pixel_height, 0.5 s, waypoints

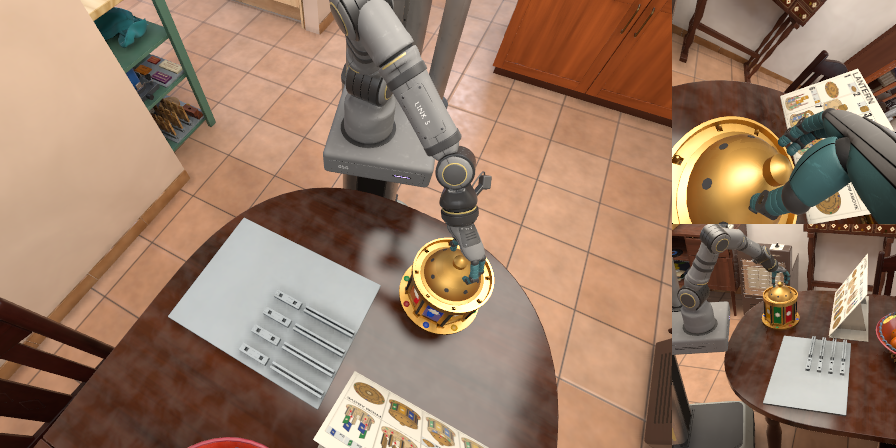R 243 697 303, 0 100 0, 33 0 -95, 56, tips 13 5 105, 18 73 105, 3 73 106. Base. Camera 918, -2 87 49, 100 2 0

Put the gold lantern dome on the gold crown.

R468234306500500500501t500500500i500500500m500500500
